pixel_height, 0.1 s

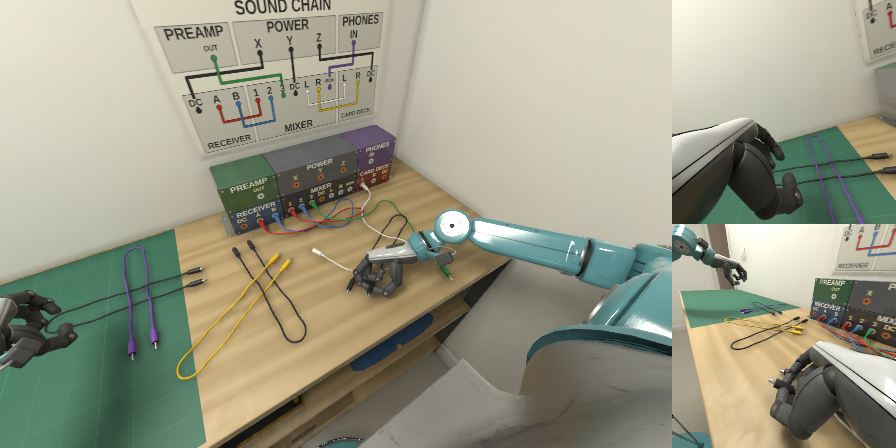R 77 497 279, -31 79 -53, -87 0 50, 0, tips 18 40 105, 19 60 107, 7 43 64. L -436 393 175, 4 88 47, 74 29 -61, 12, tips 17 -28 107, 17 -66 108, 6 -44 74. Base. Head -31 45. Camera 512, 0 71 71, 100 0 0

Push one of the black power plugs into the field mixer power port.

R370289029500500500500t501509495i502490495m500501498 L065318119500500500499t499500500i500500500m500500500 B500500500 E501500
